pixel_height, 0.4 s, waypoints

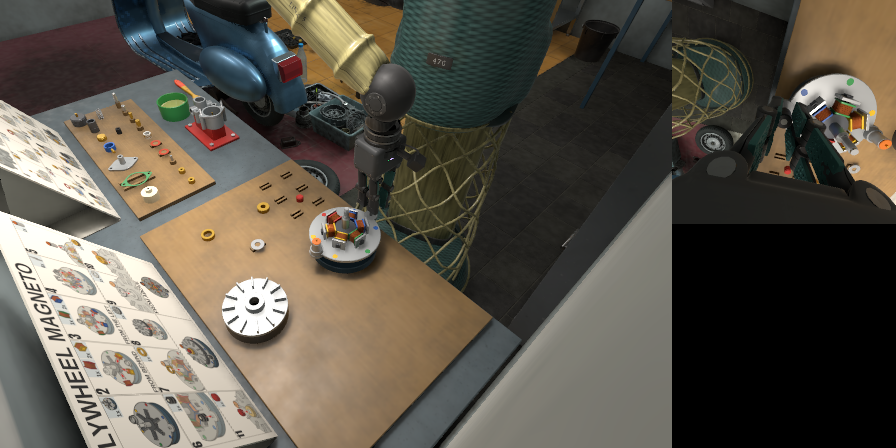R 92 552 575, 0 100 0, -74 0 -67, 15. Base. Camera 655, 2 74 67, 100 -3 0

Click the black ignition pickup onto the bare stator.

R372199099500500500485 B500500500
